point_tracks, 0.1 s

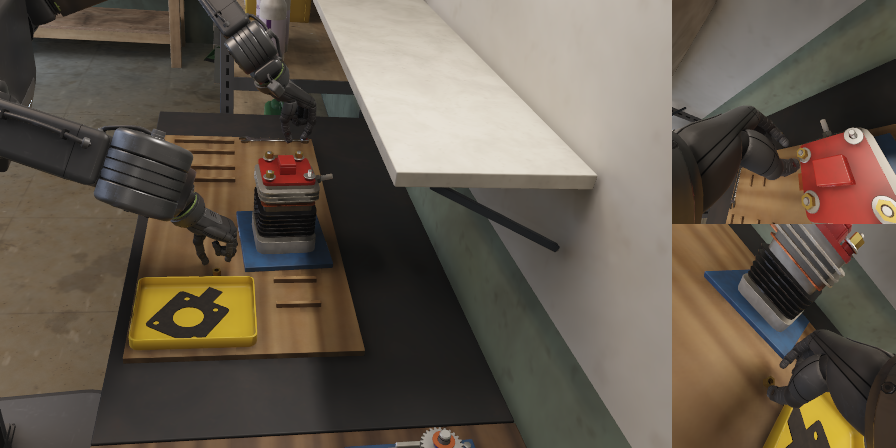R -218 62 1168, -10 84 54, 94 -10 34, 16, tips 13 19 104, 13 60 105, 5 36 62, -9 34 56, -18 33 50. L -75 -168 1218, -10 84 54, -82 23 -52, 11, tips 13 -23 105, 13 -56 105, 5 -37 62, -8 -34 56, -18 -33 50. Base. Camera 751, 10 -84 -54
0: (216.0, 201.0, 1.104)
1: (205.9, 258.2, 1.162)
2: (225.8, 255.8, 1.174)
3: (0.013, 0.019, 0.104)
4: (0.013, 0.060, 0.105)
5: (0.005, 0.036, 0.062)
6: (-0.009, 0.034, 0.056)
7: (-0.018, 0.033, 0.050)
10: (300.3, 74.3, 1.153)
11: (288.9, 136.1, 1.210)
12: (302.6, 133.5, 1.226)
13: (0.013, -0.023, 0.105)
14: (0.013, -0.056, 0.105)
15: (0.005, -0.037, 0.062)
16: (-0.008, -0.034, 0.056)
17: (-0.018, -0.033, 0.050)
base: (0.000, 0.000, 0.000)

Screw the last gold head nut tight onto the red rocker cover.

0: (216.0, 201.0, 1.104)
1: (205.8, 258.2, 1.162)
2: (225.7, 255.8, 1.175)
7: (-0.017, 0.033, 0.049)
10: (304.5, 74.4, 1.153)
11: (293.9, 136.4, 1.210)
12: (306.3, 133.0, 1.228)
13: (0.012, -0.023, 0.105)
14: (0.013, -0.056, 0.106)
16: (-0.008, -0.034, 0.055)
17: (-0.018, -0.033, 0.049)
